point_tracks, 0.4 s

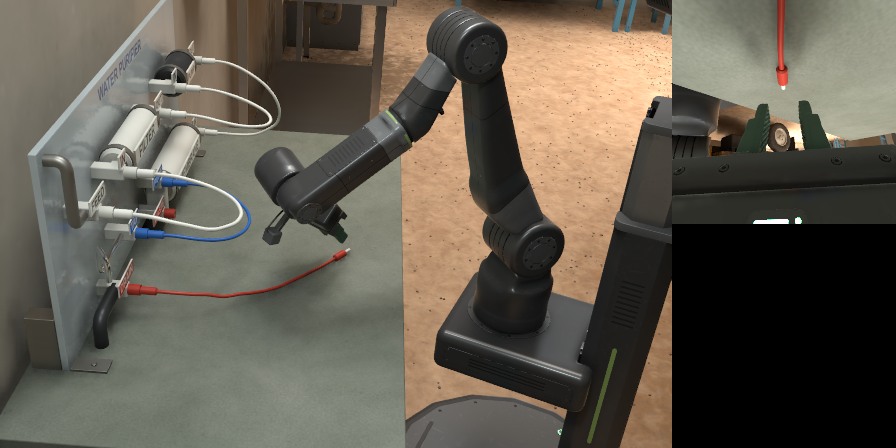R -5 16 1563, 38 43 82, -75 -37 55, 30. Base. Camera 890, 5 -86 -52
0: (306.4, 202.5, 1.465)
1: (342.3, 236.2, 1.550)
2: (322.6, 226.3, 1.577)
base: (0.000, 0.000, 0.000)

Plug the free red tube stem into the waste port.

0: (308.3, 210.2, 1.481)
1: (345.3, 241.5, 1.566)
2: (326.1, 231.5, 1.593)
